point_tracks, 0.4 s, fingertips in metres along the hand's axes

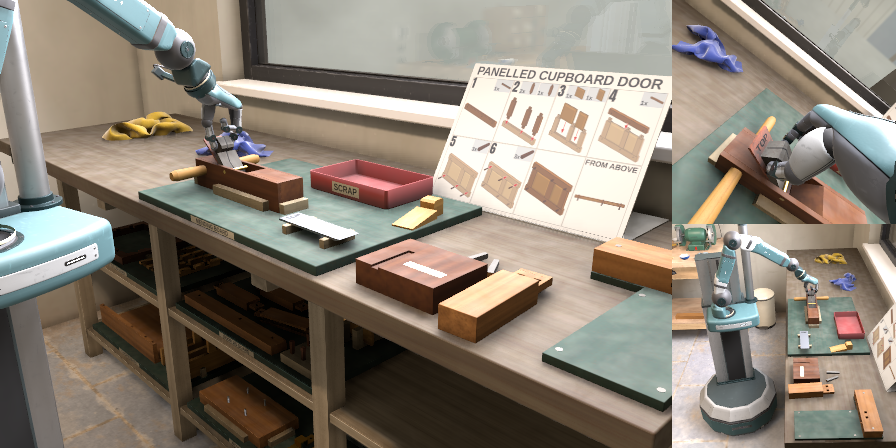R -241 -174 1424, -6 90 42, 75 -24 62, 13, tips 15 27 124, 15 66 125, 7 44 69. Base. Camera 410, -3 -95 -32
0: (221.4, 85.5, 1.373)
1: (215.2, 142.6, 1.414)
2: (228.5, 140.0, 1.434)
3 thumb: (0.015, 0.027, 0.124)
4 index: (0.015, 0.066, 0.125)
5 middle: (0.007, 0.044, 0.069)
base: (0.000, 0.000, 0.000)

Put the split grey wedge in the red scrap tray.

0: (213.4, 62.9, 1.376)
1: (209.1, 119.5, 1.423)
2: (217.2, 118.2, 1.435)
3 thumb: (0.017, 0.045, 0.119)
4 index: (0.018, 0.047, 0.119)
5 middle: (0.007, 0.044, 0.064)
base: (0.000, 0.000, -0.001)
